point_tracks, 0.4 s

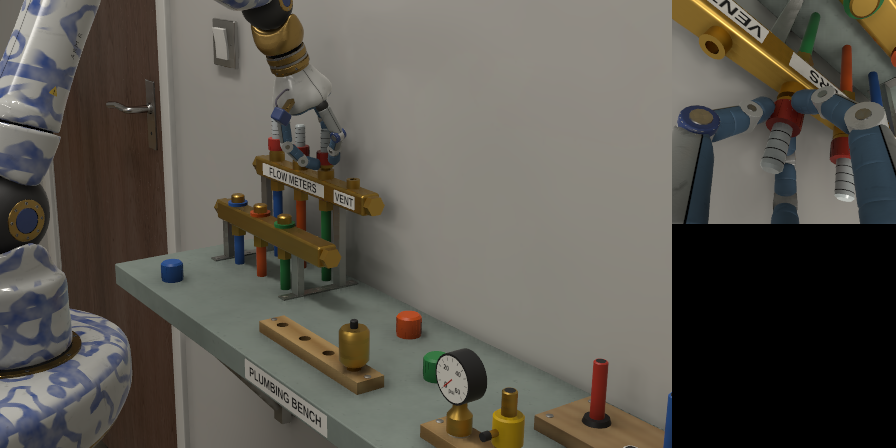R -16 -105 1579, 33 83 46, -65 -16 74, 22, tips 0 -17 145, 19 5 145, -17 12 147. Base. Camera 541, 0 -96 -28
0: (297.4, 84.4, 1.523)
1: (333.3, 155.6, 1.563)
2: (315.5, 152.7, 1.594)
3: (0.000, -0.017, 0.145)
4: (0.019, 0.005, 0.145)
5: (-0.017, 0.012, 0.147)
base: (0.000, 0.000, 0.000)

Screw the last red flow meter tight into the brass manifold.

0: (297.8, 84.9, 1.526)
1: (323.6, 158.2, 1.571)
2: (326.1, 149.8, 1.594)
3: (0.000, -0.006, 0.141)
4: (-0.004, 0.006, 0.137)
5: (-0.001, -0.002, 0.137)
base: (0.000, 0.000, 0.001)
